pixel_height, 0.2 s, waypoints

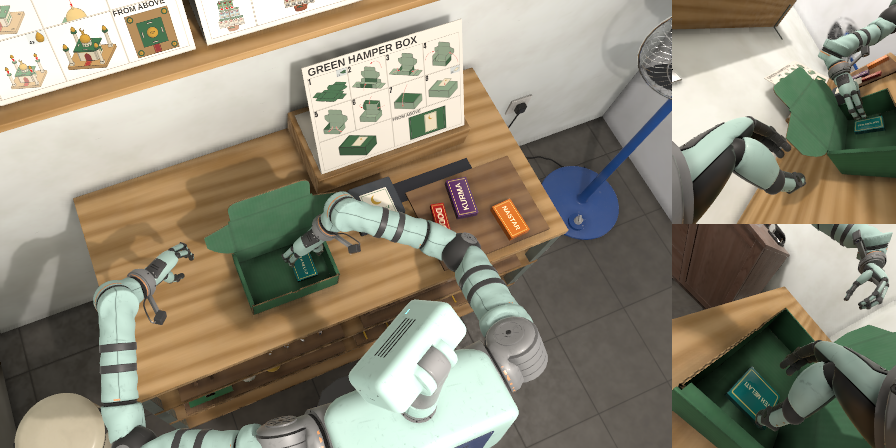R 13 1530 561, 0 100 0, -93 0 -38, 59, tips 12 3 104, 18 75 106, 4 75 105. L -257 1411 491, 34 91 25, -37 38 -85, 32, tips 13 -17 105, 17 -62 106, 3 -62 105. Base. Camera 1604, 5 92 39, 100 -6 0

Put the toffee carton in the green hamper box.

R316249105500501499508t500497500i500505500m500505500 L184265192500500500501t500500500i500500500m500500500 B500500500
